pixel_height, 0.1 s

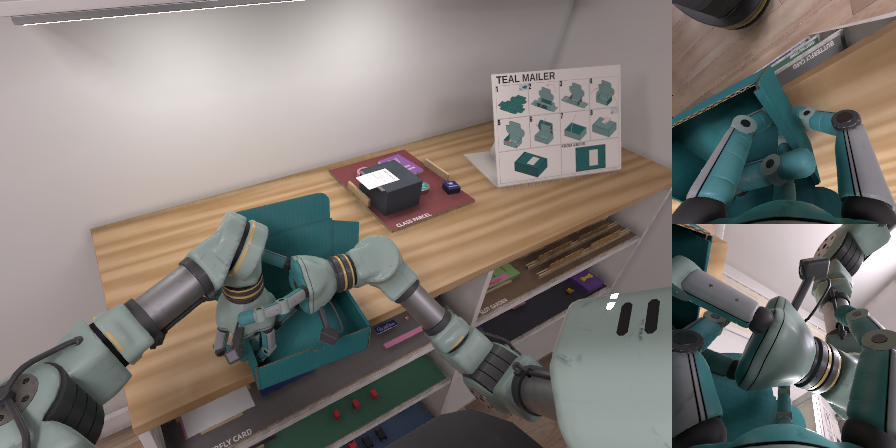R -132 496 436, -91 0 -41, 0 -100 0, 121, tips 0 -69 147, 60 35 147, -59 34 147. L -123 622 440, 1 100 0, -88 0 -48, 1, tips 0 16 143, 5 0 146, -4 -1 145. Base. Camera 650, 2 62 79, 100 -3 0

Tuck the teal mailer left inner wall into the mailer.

R239303151t500500500i500500500m500500500 L253351028500500500522t500486492i470514474m528514476 B500500500
